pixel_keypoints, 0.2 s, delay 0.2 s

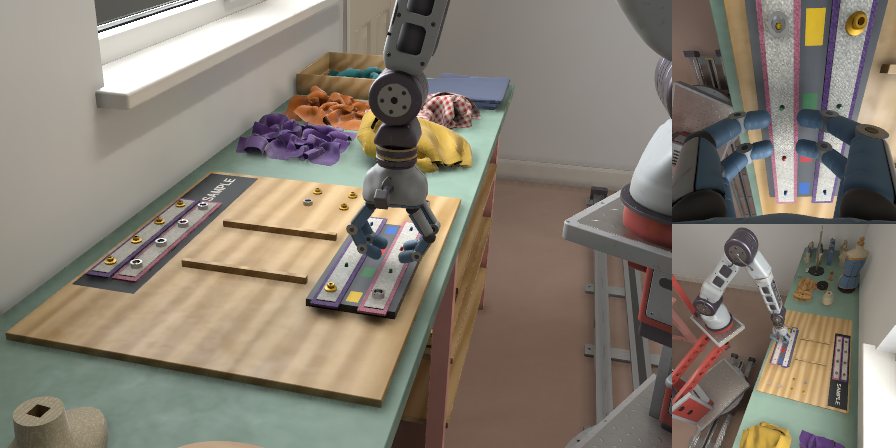R 86 48 1205, -1 92 40, -96 -12 26, 25, tips 19 -21 131, 18 21 131, -18 20 130, -18 -20 130. Base. Camera 581, 0 -91 -41

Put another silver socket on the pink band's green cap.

R571403574583510571553504572t500499500i500500500m500500500r500500500 B500500500
